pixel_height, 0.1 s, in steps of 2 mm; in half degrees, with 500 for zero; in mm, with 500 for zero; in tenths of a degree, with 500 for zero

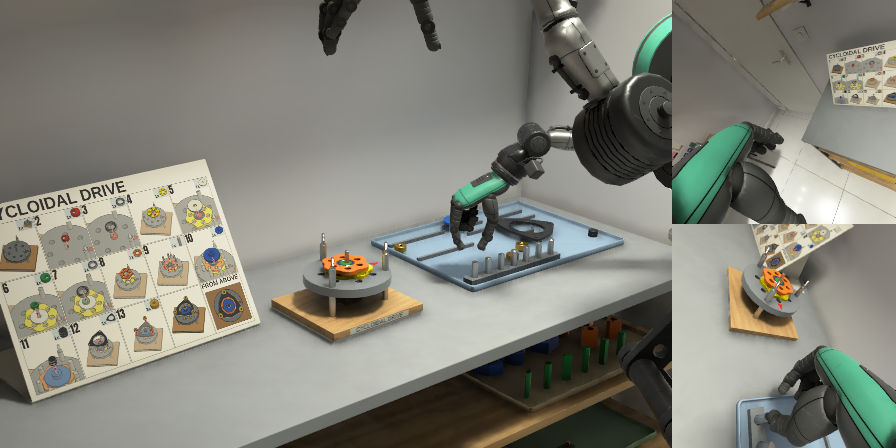R 249 686 1816, -2 100 0, -100 -2 -4, 12, tips 15 28 124, 16 65 125, 7 43 74, -10 40 66, -21 39 59. L 52 207 1199, 0 100 0, 100 0 3, 96, tips 15 12 123, 21 -106 124, 4 -106 125, -13 -107 122, -28 -104 102. Base. Camera 1572, 0 34 94, 100 0 0

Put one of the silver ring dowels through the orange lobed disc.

R475248436500499499493t500501500i500499500m499500500r499500500l500500499 L380040683 B500500500
